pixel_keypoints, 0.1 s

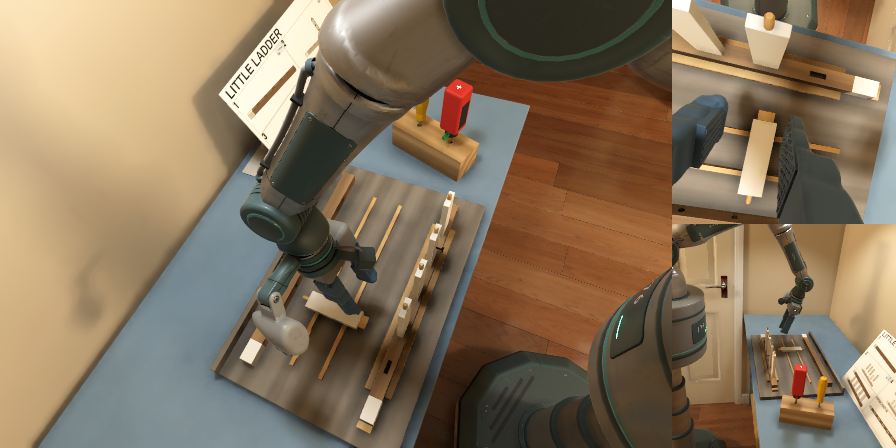R 25 129 675, 37 62 69, -49 76 -42, 46. Base. Camera 800, -11 -51 -85

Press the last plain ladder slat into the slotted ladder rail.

R467565574514600549496650550
